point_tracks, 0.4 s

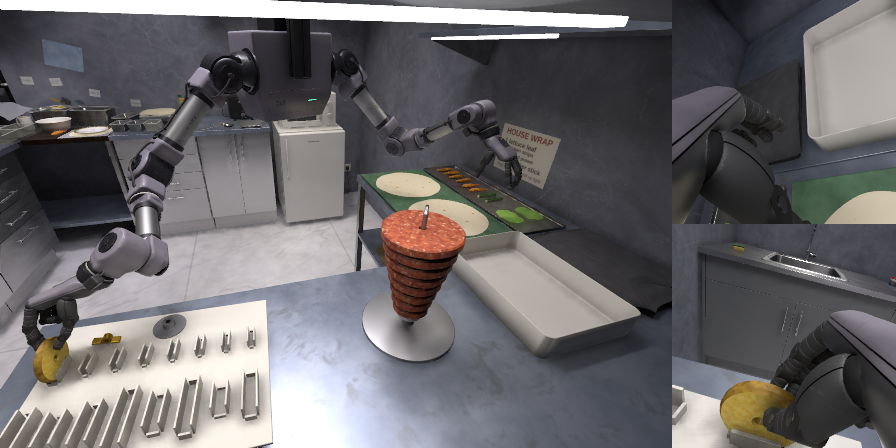R -561 232 612, -15 99 5, -96 -13 -23, 12, tips 15 31 124, 21 59 125, 5 59 126, -11 40 66, -27 38 59. L 521 -146 1034, -1 87 50, -63 -39 67, 96, tips 15 12 123, 26 -105 124, 5 -106 125, -16 -106 122, -40 -102 103. Base. Camera 590, 1 -87 -50
0: (54.0, 281.6, 0.605)
1: (57.5, 342.1, 0.615)
2: (38.0, 341.3, 0.608)
3: (0.015, 0.031, 0.124)
4: (0.021, 0.059, 0.125)
5: (0.005, 0.059, 0.126)
6: (-0.011, 0.040, 0.066)
7: (-0.027, 0.038, 0.059)
10: (502.9, 142.6, 0.975)
11: (476.5, 173.7, 1.073)
12: (510.5, 184.2, 0.995)
13: (0.015, 0.012, 0.123)
14: (0.026, -0.105, 0.124)
15: (0.005, -0.106, 0.125)
16: (-0.016, -0.106, 0.122)
17: (-0.040, -0.102, 0.103)
base: (0.000, 0.000, 0.000)

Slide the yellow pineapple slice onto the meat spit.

0: (51.9, 276.0, 0.600)
1: (51.7, 336.9, 0.608)
2: (39.6, 336.4, 0.604)
3: (0.017, 0.052, 0.118)
4: (0.020, 0.050, 0.122)
5: (0.005, 0.049, 0.122)
6: (-0.011, 0.040, 0.062)
7: (-0.027, 0.038, 0.056)
10: (502.9, 142.6, 0.975)
11: (476.5, 173.7, 1.073)
12: (510.5, 184.1, 0.995)
